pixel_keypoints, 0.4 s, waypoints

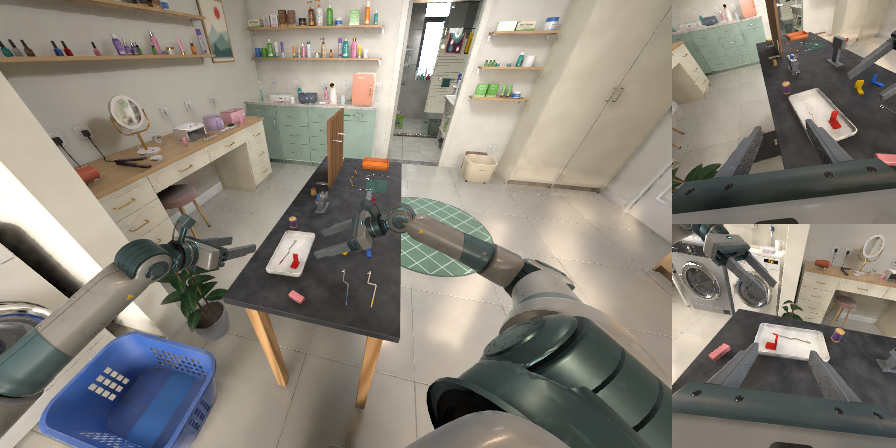R -43 61 722, -85 30 43, 17 -61 78, 93. L -295 64 686, 31 -4 95, 93 23 -30, 80. Camera 581, 0 -79 -61

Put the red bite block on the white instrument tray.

R533496483494537464502492503 L370538500
